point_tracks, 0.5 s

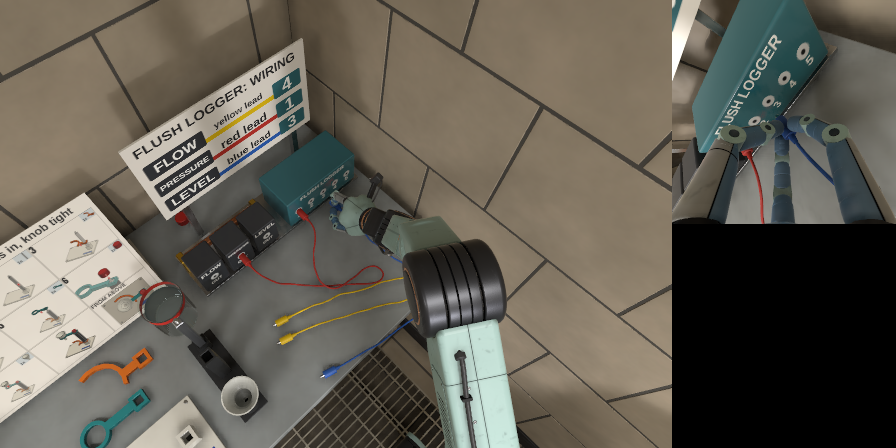R 4 -44 1081, -46 -24 85, 52 71 48, 9, tips 0 -9 144, 13 5 146, -13 4 146. Base. Camera 995, -1 -48 -88
0: (361.9, 216.2, 0.979)
1: (333.4, 200.5, 1.075)
2: (339.5, 209.1, 1.088)
3: (0.000, -0.009, 0.144)
4: (0.013, 0.005, 0.146)
5: (-0.013, 0.004, 0.146)
base: (0.000, 0.000, 0.000)

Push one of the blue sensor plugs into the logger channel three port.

0: (359.0, 214.6, 0.986)
1: (331.7, 199.0, 1.081)
2: (335.8, 205.0, 1.092)
3: (0.000, -0.007, 0.143)
4: (0.004, 0.003, 0.142)
5: (-0.003, 0.002, 0.142)
